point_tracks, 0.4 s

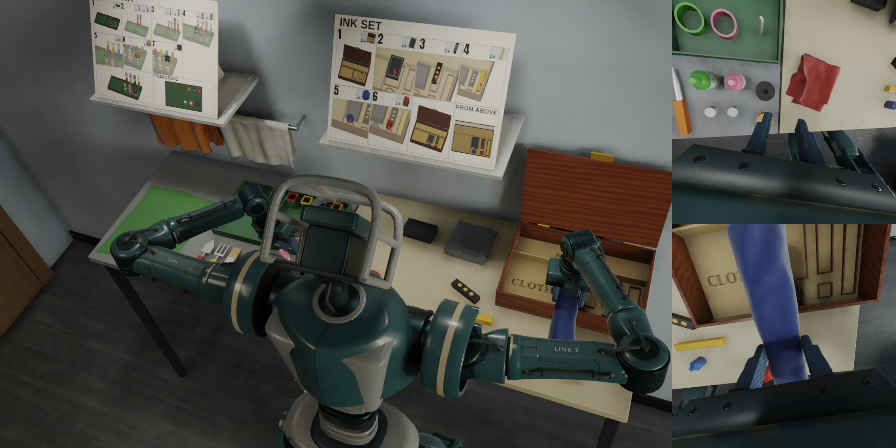R 543 174 1562, 16 61 77, 94 15 -31, 47. L -117 62 1751, 39 57 72, 78 21 -59, 33. Base. Camera 1512, -15 -65 -75
0: (573.4, 268.4, 1.469)
1: (552.4, 294.5, 1.573)
2: (582.5, 300.0, 1.552)
10: (269.1, 220.7, 1.664)
11: (298.0, 249.2, 1.735)
12: (282.9, 244.5, 1.766)
base: (0.000, 0.000, 0.000)

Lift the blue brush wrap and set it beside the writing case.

0: (572.9, 263.6, 1.477)
1: (553.6, 286.3, 1.586)
2: (580.4, 297.5, 1.557)
10: (269.1, 220.6, 1.664)
11: (298.0, 249.1, 1.735)
12: (282.9, 244.5, 1.766)
